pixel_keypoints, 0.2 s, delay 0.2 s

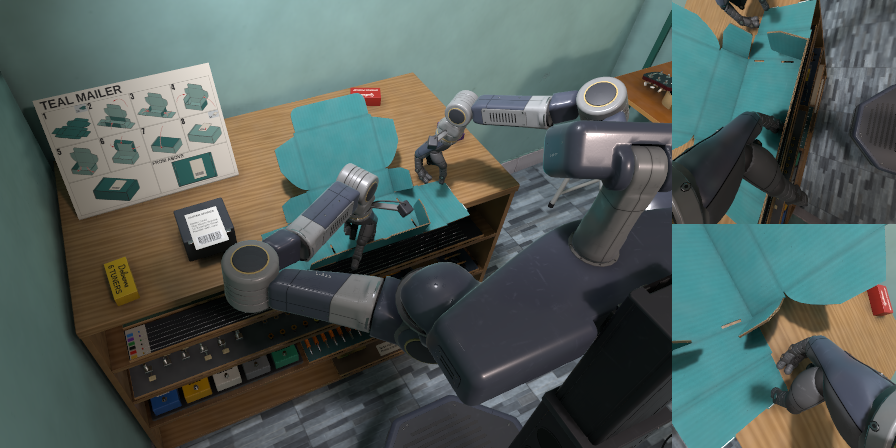R 264 -122 1433, 28 79 54, -72 -20 66, 29, tips 15 25 124, 24 69 126, 6 68 125, -10 40 66, -21 39 60. L 58 67 1233, -14 89 43, -28 38 -88, 96, tips 15 13 123, 23 -106 124, 6 -106 125, -10 -40 66, -22 -39 60. Base. Camera 1839, 1 -66 -75

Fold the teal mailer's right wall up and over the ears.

R588376501606436499588431503t500500500i501502500m500500500r500500500l500501500 L533463510525549511530519507t500500501i500500500m500500500r500500500l500500500 B500500500
